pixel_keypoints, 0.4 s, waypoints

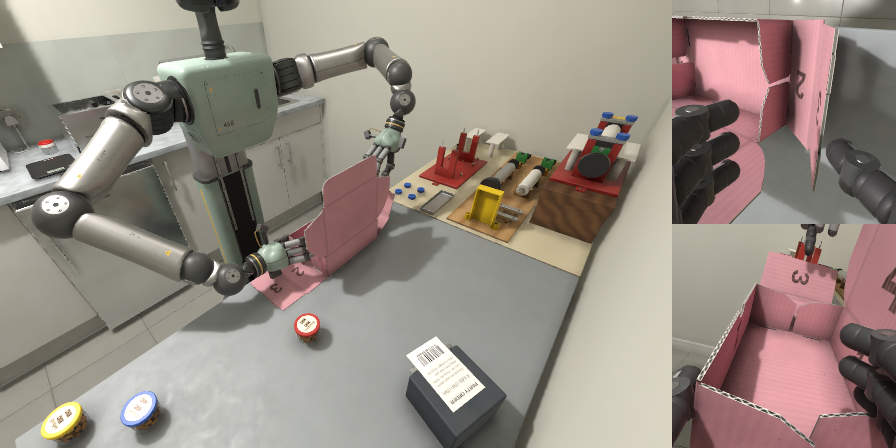R -93 43 855, 69 -38 62, 69 8 -72, 91, tips 0 -64 145, 23 45 146, 0 45 146, -23 56 146. L 133 -155 962, -31 93 19, 62 4 78, 58, tips 0 38 145, 23 -38 147, 0 -38 147, -23 -38 147. Base. Camera 613, -4 -80 -59

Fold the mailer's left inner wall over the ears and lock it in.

R432552505457520501478529510t500501500i500501500m500501500r500491501 L567380567553434542545417534t500502500i500498500m500498500r500498500 B500500500
